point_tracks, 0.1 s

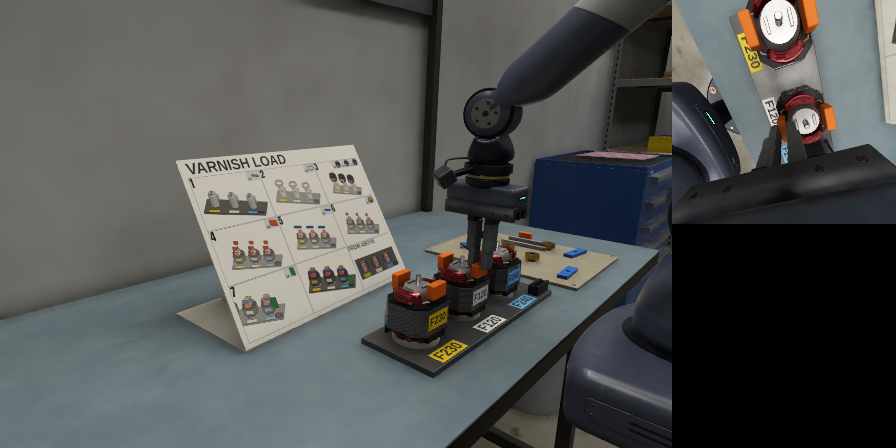R 226 56 709, -1 97 25, -70 -18 69, 11. Base. Camera 331, 0 -97 -25
0: (485.8, 183.0, 0.679)
1: (488.3, 261.1, 0.698)
2: (470.2, 256.4, 0.720)
base: (0.000, 0.000, 0.000)

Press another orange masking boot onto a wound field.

0: (485.9, 181.9, 0.679)
1: (485.4, 259.2, 0.701)
2: (473.7, 256.2, 0.715)
